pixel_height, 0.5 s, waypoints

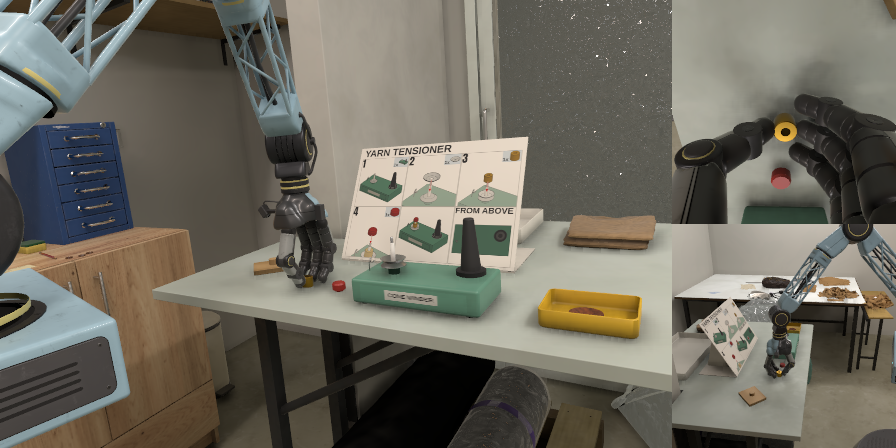R -95 293 994, 0 100 1, 57 -1 82, 21, tips 0 -22 175, 30 19 177, 0 22 178, -30 17 177. Camera 321, -2 19 98, 99 10 0

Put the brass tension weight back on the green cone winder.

R304268040500501500485t500506499i500498500m500492498r500498500
